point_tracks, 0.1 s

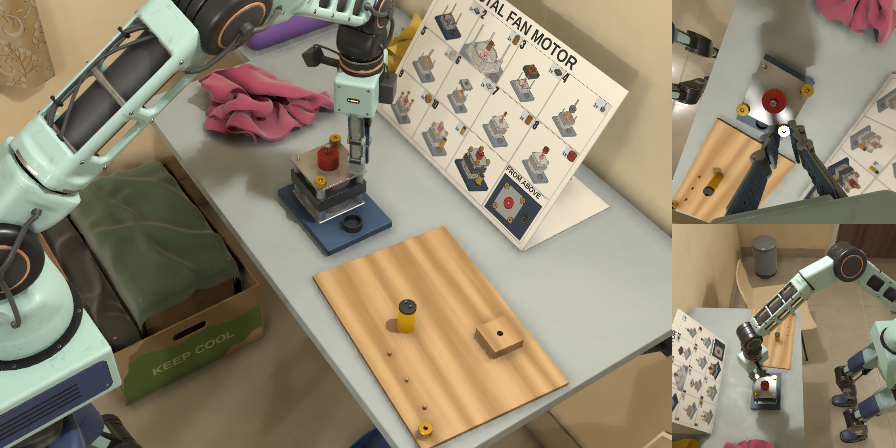R 37 -105 1435, 0 68 73, 25 -71 66, 18. Base. Camera 1092, 0 -69 -73
0: (359.7, 96.9, 1.347)
1: (355.6, 164.4, 1.422)
2: (361.1, 148.7, 1.447)
base: (0.000, 0.000, 0.000)

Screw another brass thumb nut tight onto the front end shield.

0: (359.6, 96.8, 1.347)
1: (354.0, 159.6, 1.429)
2: (362.7, 153.3, 1.440)
